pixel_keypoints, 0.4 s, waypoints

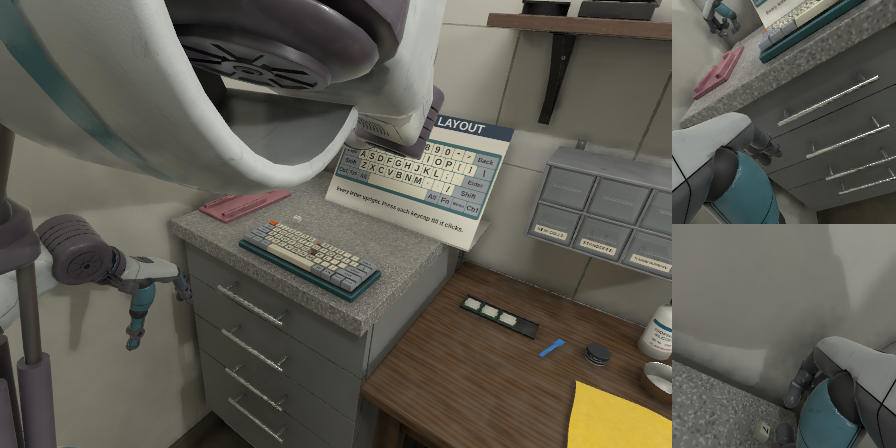R -87 -195 1247, 1 70 71, -55 -59 59, 9, tips 24 37 133, 26 79 135, 9 54 93. L -350 186 779, -8 87 49, -36 43 -83, 119, tips 22 14 152, 30 -130 154, 6 -130 154. Base. Camera 1332, 7 -88 -47

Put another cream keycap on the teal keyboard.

R469373514475425512469416516t500500500i500499500m500500500 L317564500299672500349607500t500500500m500500500 B500500500
